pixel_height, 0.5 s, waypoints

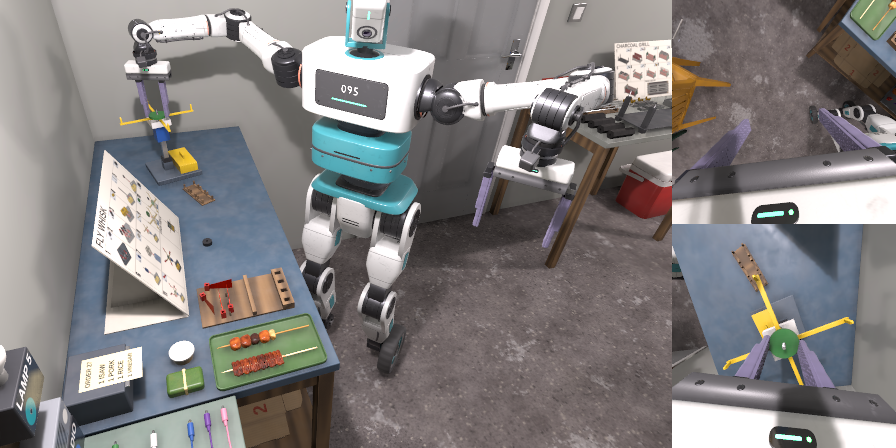R -572 641 1424, 0 100 0, -100 0 -8, 51. L 385 546 723, 0 100 0, -89 0 45, 128. Base. Camera 871, 3 60 80, 100 -5 0

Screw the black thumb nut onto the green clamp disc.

R156112230500500500517 L510228325 B500500499
